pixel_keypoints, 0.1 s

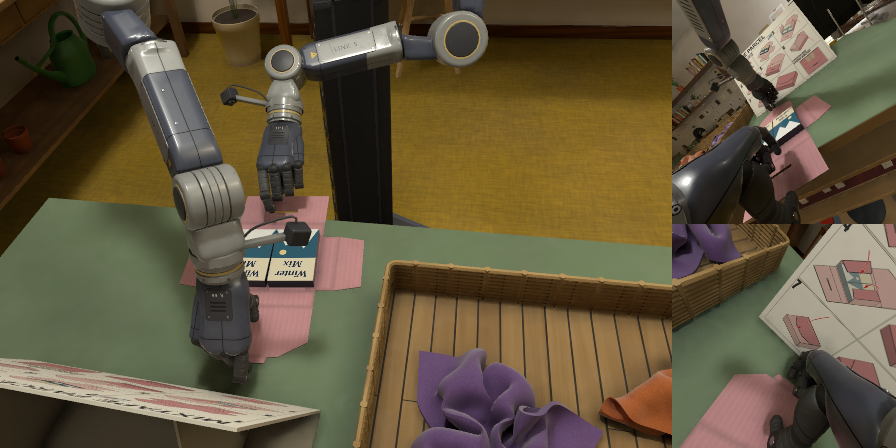R -116 164 777, 11 46 88, -6 89 -46, 35, tips 15 12 111, 15 81 112, 6 43 74, -10 40 66, -22 40 59. L -104 -36 983, 5 89 45, 11 -45 89, 36, tips 15 -12 112, 15 -82 113, 6 -44 74, -10 -40 66, -21 -39 60. Base. Camera 661, -8 -71 -70

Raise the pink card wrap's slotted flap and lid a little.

R392631507419643506414701506t500500501i500500501m500501499r500500500l500500500 L432371498443459501436480496t500500500i500500500m500500500r500500500l500500500
